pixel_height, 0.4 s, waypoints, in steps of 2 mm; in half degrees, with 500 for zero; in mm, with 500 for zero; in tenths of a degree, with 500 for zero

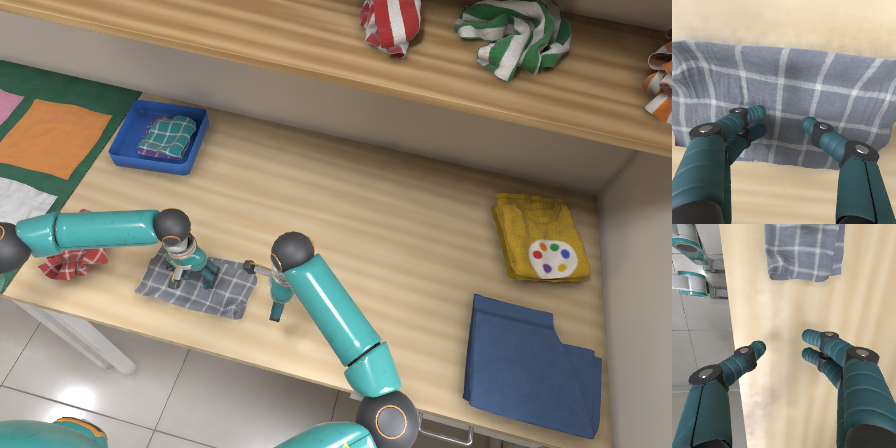R -64 925 394, -13 99 7, 20 -4 98, 40, tips 0 -29 146, 12 28 147, -12 28 147. L -276 1044 492, 2 100 -1, -98 2 21, 39, tips 0 28 145, 12 -28 147, -12 -27 147. Base. Camera 1842, 5 84 53, 100 -6 0

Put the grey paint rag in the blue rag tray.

R280297458500500500499t500500500i500500500m500500500 L196278397500500500501t500500500i500501500m500499500
